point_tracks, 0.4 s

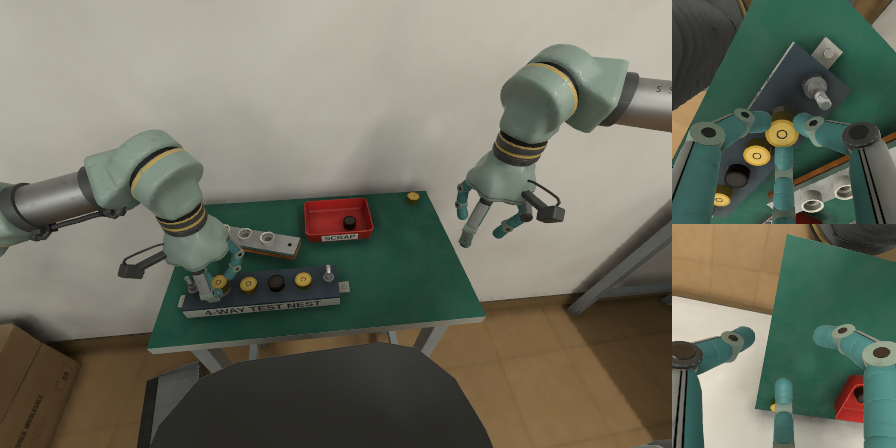R 248 7 515, 0 69 72, -98 -16 14, 59, tips 0 -37 147, 33 19 147, -32 18 146. L -211 101 518, 0 69 72, -95 -23 21, 24, tips 0 18 146, 18 -11 146, -18 -10 146. Base. Camera 503, 0 -69 -72
0: (504.0, 170.9, 0.429)
1: (499.1, 230.3, 0.510)
2: (452.1, 223.2, 0.521)
3: (0.000, -0.037, 0.147)
4: (0.033, 0.019, 0.147)
5: (-0.032, 0.018, 0.146)
10: (192.6, 235.1, 0.431)
11: (205.6, 276.6, 0.523)
12: (226.9, 283.2, 0.513)
13: (0.000, 0.018, 0.146)
14: (0.018, -0.011, 0.146)
15: (-0.018, -0.010, 0.146)
base: (0.000, 0.000, 0.000)

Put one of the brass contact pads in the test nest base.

0: (504.1, 171.0, 0.429)
1: (499.2, 230.4, 0.510)
2: (452.2, 223.2, 0.521)
3: (0.000, -0.038, 0.147)
10: (194.1, 237.8, 0.437)
11: (210.2, 279.6, 0.526)
12: (224.2, 284.0, 0.520)
13: (0.000, 0.003, 0.139)
14: (-0.004, 0.002, 0.133)
15: (0.001, 0.000, 0.135)
